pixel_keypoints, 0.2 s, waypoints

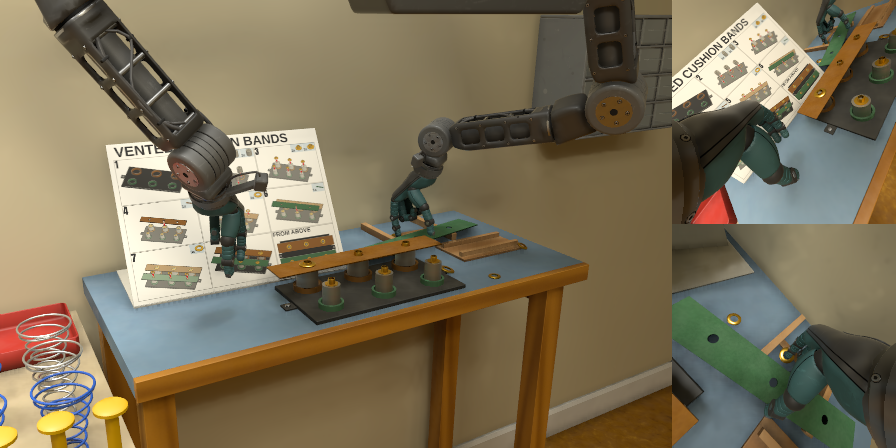R 174 15 1471, 20 97 12, -68 5 73, 55, tips 15 -1 124, 15 94 126, 6 43 74, -10 40 66. L -170 60 1073, 1 95 31, 0 31 -95, 51, tips 15 -14 125, 24 -80 125, 7 -80 125, -10 -40 66. Base. Camera 500, 0 -95 -31

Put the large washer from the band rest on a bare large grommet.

R567432504588509506566510502t501500501i500501500m500500501r500501500 L392448500393566498399541502t500501500i500500500m500500500r500500499 B500500500
